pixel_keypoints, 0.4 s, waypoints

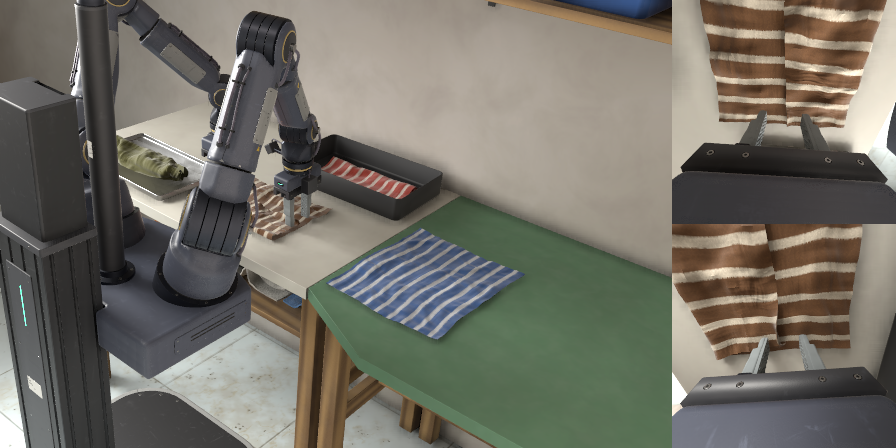R -88 -18 1872, -3 85 52, 64 -39 67, 43. L -266 -108 1970, -5 87 50, -63 36 -69, 49. Base. Camera 919, 7 -87 -49

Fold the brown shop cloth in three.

R475407517467482517482469514 L408349525400422526415412521
